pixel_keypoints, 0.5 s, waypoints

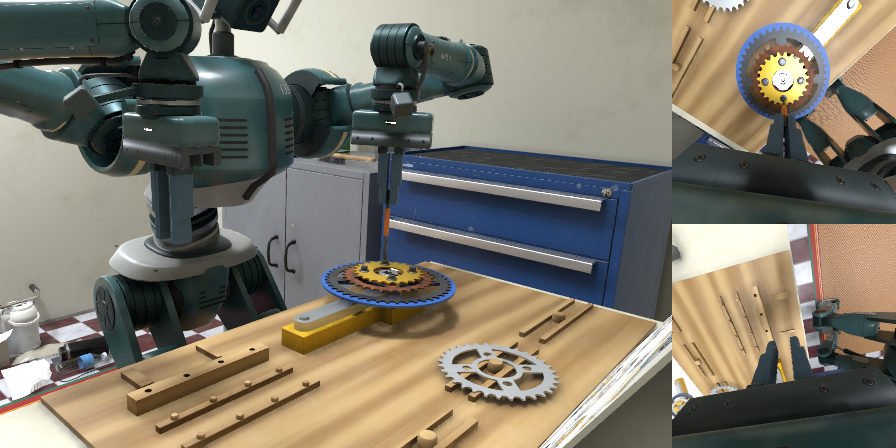R -174 6 610, -3 97 23, -74 -18 65, 19. L 77 -42 835, -4 97 23, -98 -9 20, 4. Base. Camera 321, 4 -97 -23

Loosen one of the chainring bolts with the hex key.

L556333501545456500558458501 B500500500
